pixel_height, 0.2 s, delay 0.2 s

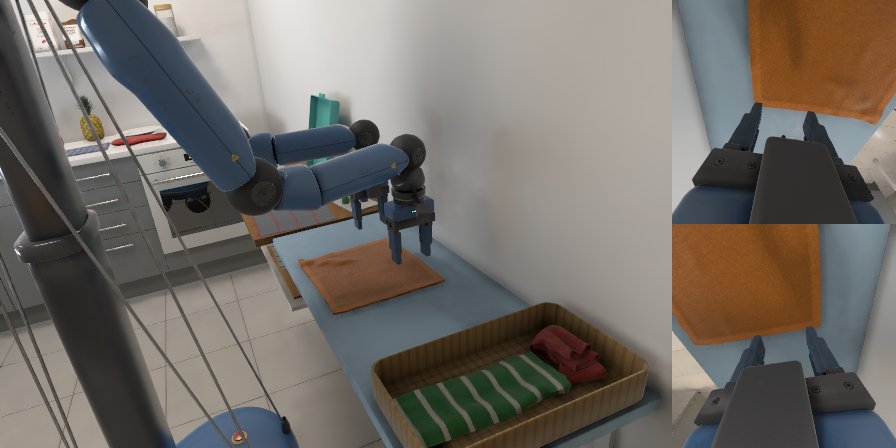R 114 459 853, 0 100 0, 94 0 35, 60. L 41 459 1052, 0 100 0, -94 0 -34, 61. Base. Camera 540, -4 40 92, 99 11 0

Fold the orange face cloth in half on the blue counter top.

R420259058500498500476 L375225059500497500476 B500500500
